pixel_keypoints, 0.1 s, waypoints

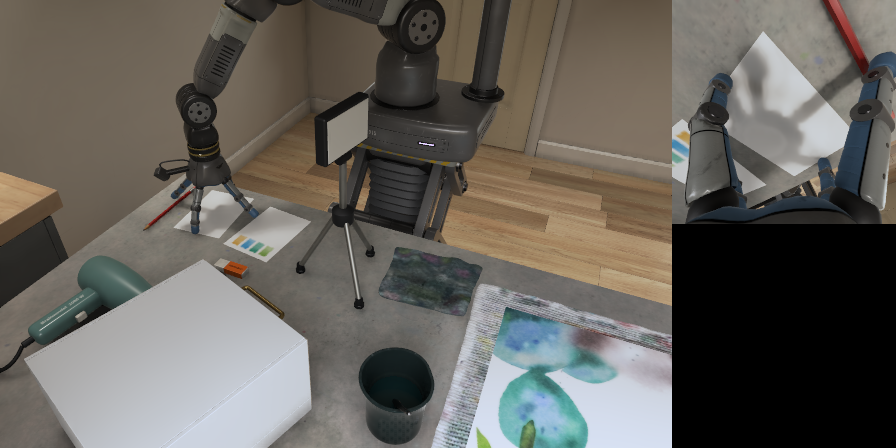R -252 -32 1082, 1 80 60, 35 -56 75, 126, tips 0 -74 123, 96 0 109, 0 73 123, -94 0 111. Camera 625, -1 -80 -59

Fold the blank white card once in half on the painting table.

R371406505362510506397453505t500501501i500500500m500500500r497500497
